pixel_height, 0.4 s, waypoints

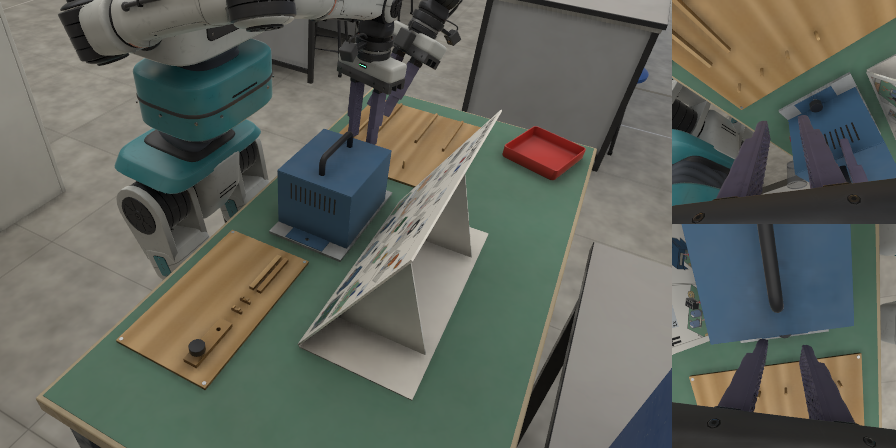R 83 562 935, -3 100 -3, -72 0 70, 38. L 124 547 1034, -43 85 -30, 57 0 -82, 34. Base. Camera 686, 3 65 76, 100 -5 0

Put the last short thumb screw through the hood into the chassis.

R353122190503491498500 L374117118506581476500 B500500500
